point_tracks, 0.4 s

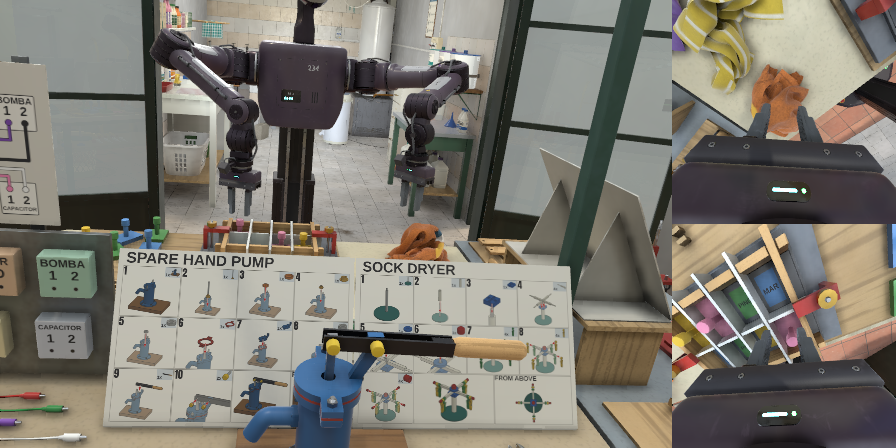R -279 -40 1581, -8 94 33, -96 -17 24, 36. L 217 -57 1600, -8 94 34, -70 -30 65, 38. Base. Camera 664, 8 -94 -34
0: (239.6, 169.1, 1.541)
1: (247.6, 210.9, 1.575)
2: (229.7, 207.8, 1.588)
10: (414.7, 163.5, 1.559)
11: (401.5, 200.8, 1.618)
12: (417.1, 206.2, 1.581)
base: (0.000, 0.000, 0.000)

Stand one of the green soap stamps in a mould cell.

0: (203.3, 166.0, 1.561)
1: (211.7, 207.5, 1.594)
2: (195.0, 204.1, 1.610)
10: (414.3, 163.3, 1.559)
11: (401.2, 200.6, 1.618)
12: (416.8, 206.0, 1.581)
